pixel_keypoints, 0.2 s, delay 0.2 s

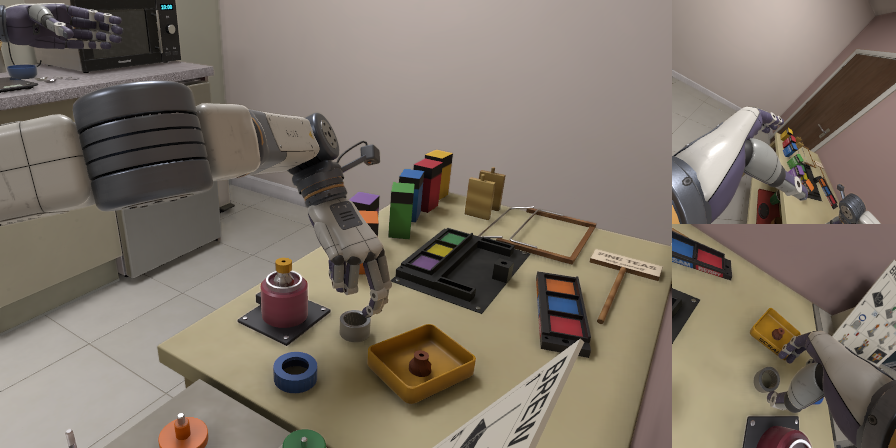R 29 100 752, -2 91 41, 59 35 -73, 55, tips 15 12 125, 24 82 126, 6 82 125, -10 40 66, -21 39 60. L -418 -336 912, 93 30 -20, -33 45 -83, 96, tips 15 12 123, 21 -106 124, 4 -106 125, -13 -107 122, -28 -104 102. Camera 471, 2 -91 -42

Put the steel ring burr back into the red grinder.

R523499507503596508537633504t500500500i500500500m500500500r500500500l500500500 L200183500
